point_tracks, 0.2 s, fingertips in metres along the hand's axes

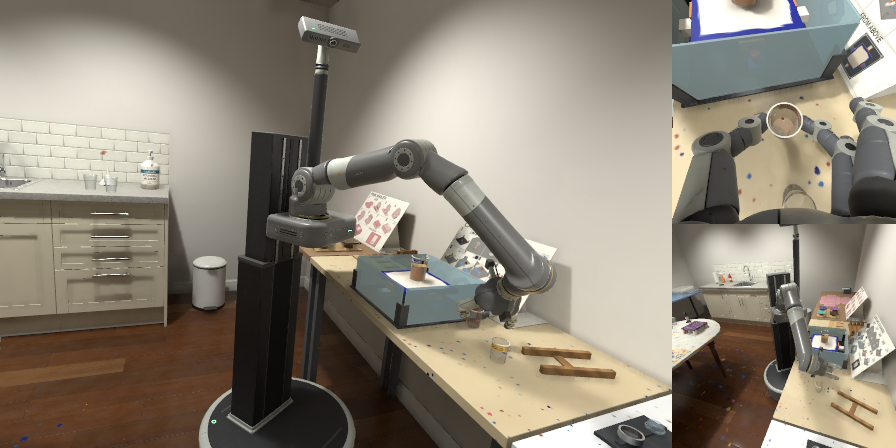R 403 258 1086, -14 53 83, 99 6 13, 35, tips 0 -30 176, 30 94 177, 0 28 178, -30 95 176. Base. Camera 516, 10 -97 -20
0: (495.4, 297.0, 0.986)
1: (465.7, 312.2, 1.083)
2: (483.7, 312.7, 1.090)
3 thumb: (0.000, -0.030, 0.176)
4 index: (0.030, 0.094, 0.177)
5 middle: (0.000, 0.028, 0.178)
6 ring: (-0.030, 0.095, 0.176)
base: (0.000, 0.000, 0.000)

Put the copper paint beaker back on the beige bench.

0: (493.3, 306.5, 0.992)
1: (466.6, 321.0, 1.089)
2: (479.7, 321.3, 1.094)
3 thumb: (0.000, -0.016, 0.172)
5 middle: (0.000, 0.005, 0.171)
